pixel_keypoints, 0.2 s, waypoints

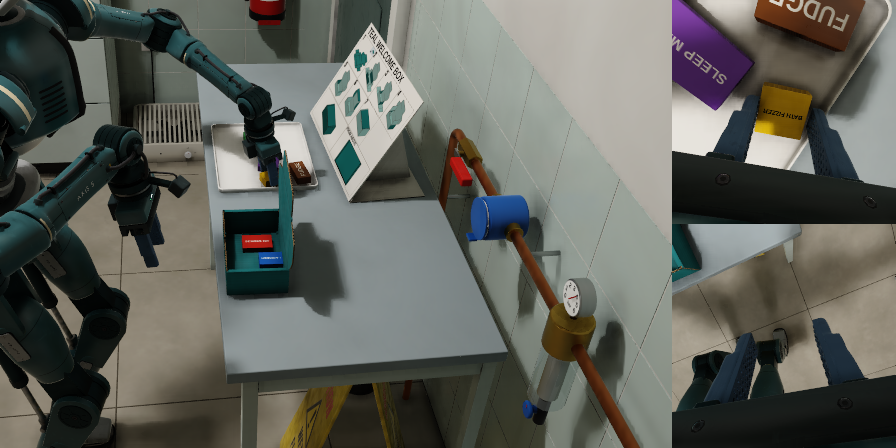R -310 43 1434, 14 79 60, 1 60 -80, 50. L -160 -118 2024, 11 73 67, 45 56 -69, 43. Base. Camera 1948, 7 -79 -60

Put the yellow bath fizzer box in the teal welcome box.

R299451500 L425366501437435502428416499 B500500500
